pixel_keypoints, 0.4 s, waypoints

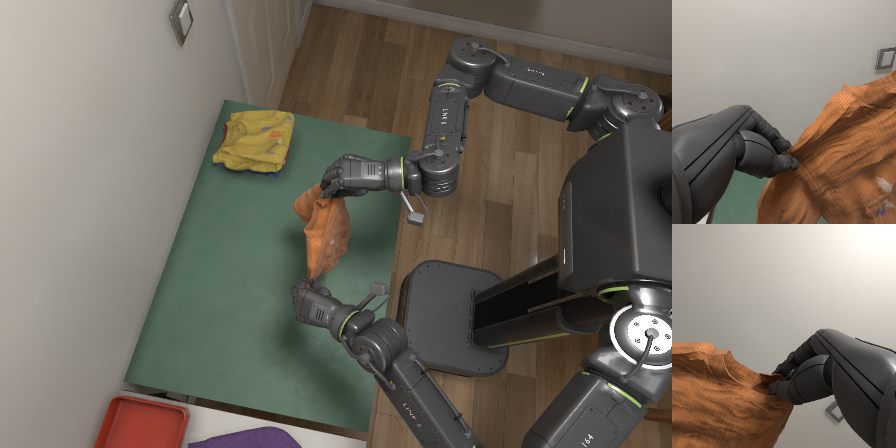R -15 -57 754, -66 25 71, -75 -25 -61, 0, tips 13 30 105, 18 44 106, 2 41 107, -11 39 103, -23 40 92. L -55 111 785, -21 -31 93, 95 16 27, 0, tips 13 -33 105, 17 -43 106, 3 -40 105, -11 -38 102, -23 -40 92. Base. Camera 1155, 7 -36 -93

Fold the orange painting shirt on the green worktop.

R536410504497448510486441507t502526489i498483493m502492495r500500500l500500500 L492622434473597445463593441t503473488i499516493m501506496r500500500l500500500 B500500500
